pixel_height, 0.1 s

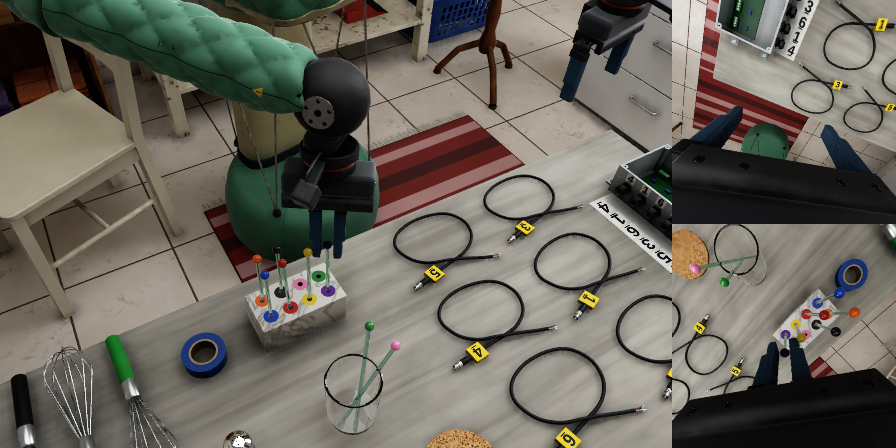R -12 585 494, -3 98 -20, -100 -1 7, 16. L 404 524 790, 0 100 0, -78 0 -63, 110. Camera 739, 0 74 67, 100 0 0

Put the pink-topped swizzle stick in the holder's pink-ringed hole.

R326238167499499501500 L590077215
